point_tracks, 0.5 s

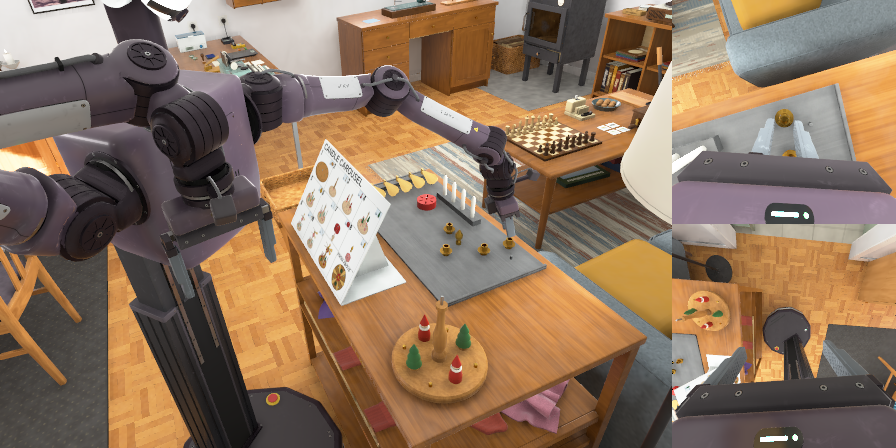R -146 62 651, 9 82 57, -85 36 -39, 110. L 476 13 1305, 34 77 54, 2 57 -82, 27. Base. Camera 1651, -9 -82 -57
0: (208.2, 193.8, 0.583)
1: (271.5, 250.0, 0.676)
2: (183.1, 287.8, 0.625)
10: (500.8, 192.9, 1.240)
11: (510.3, 232.8, 1.286)
12: (504.8, 222.8, 1.324)
base: (0.000, 0.000, 0.000)

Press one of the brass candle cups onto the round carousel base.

0: (208.7, 194.0, 0.582)
1: (272.0, 250.2, 0.676)
2: (183.6, 288.0, 0.625)
10: (503.4, 205.1, 1.260)
11: (512.7, 243.9, 1.306)
12: (507.2, 233.8, 1.345)
